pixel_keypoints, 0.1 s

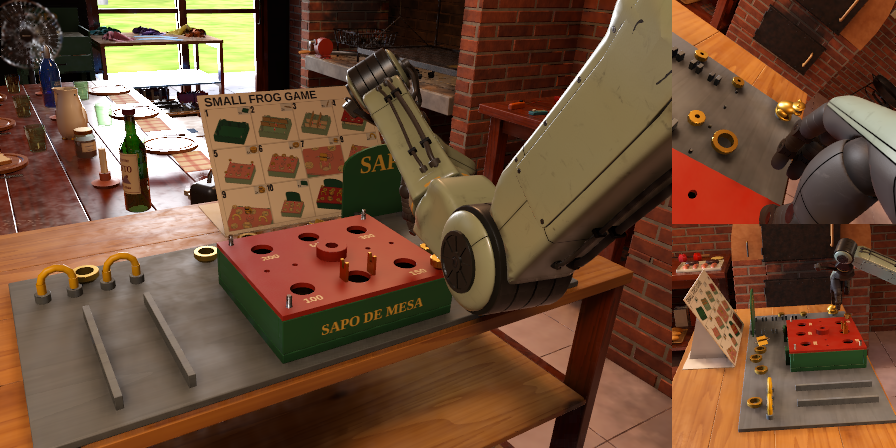R 153 -4 959, -3 92 40, 91 -14 40, 38, tips 19 27 149, 31 85 150, 8 85 150, -13 48 80. Base. Camera 522, 3 -92 -39

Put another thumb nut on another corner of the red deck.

R600388505576500503610491505t500500500i500500500m500500500r500500499 B545500500
